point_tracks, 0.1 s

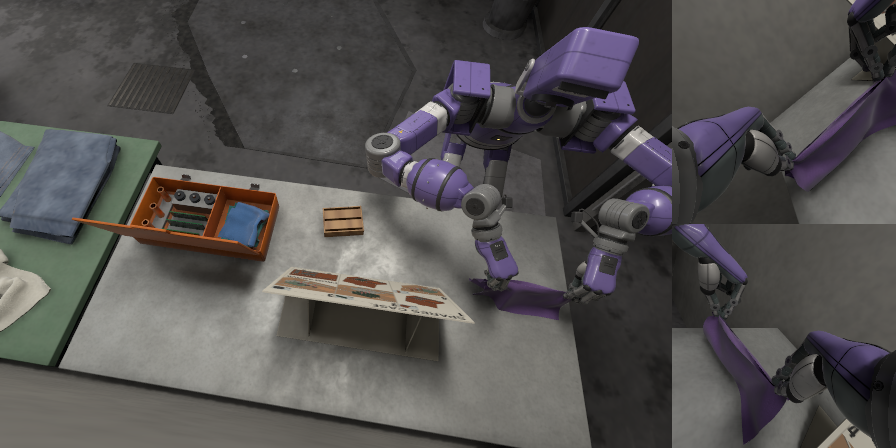R 395 143 880, 8 65 76, 35 69 -63, 0, tips 15 39 124, 25 48 125, 6 49 125, -10 43 56. L 590 177 881, -8 65 75, 31 -70 64, 0, tips 15 -40 125, 25 -50 125, 6 -47 125, -10 -43 56. Base. Camera 955, 1 -46 -89
0: (506.8, 252.2, 0.789)
1: (490.6, 277.2, 0.886)
2: (495.7, 283.6, 0.874)
3: (0.015, 0.039, 0.124)
4: (0.025, 0.048, 0.125)
5: (0.006, 0.049, 0.125)
6: (-0.010, 0.043, 0.056)
10: (602.1, 267.1, 0.791)
11: (570.3, 290.5, 0.888)
12: (571.3, 297.2, 0.875)
13: (0.015, -0.040, 0.125)
14: (0.025, -0.050, 0.125)
15: (0.006, -0.047, 0.125)
16: (-0.010, -0.043, 0.056)
base: (0.000, 0.000, 0.000)

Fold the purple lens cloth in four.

0: (506.5, 257.7, 0.782)
1: (490.1, 282.4, 0.879)
2: (495.2, 288.8, 0.866)
3: (0.019, 0.072, 0.107)
4: (0.017, 0.031, 0.116)
5: (0.004, 0.033, 0.115)
6: (-0.010, 0.043, 0.055)
10: (603.9, 273.1, 0.784)
11: (571.8, 296.1, 0.881)
12: (572.8, 302.8, 0.868)
13: (0.020, -0.076, 0.106)
14: (0.019, -0.033, 0.117)
15: (0.003, -0.031, 0.115)
16: (-0.010, -0.042, 0.056)
base: (-0.012, 0.000, 0.002)
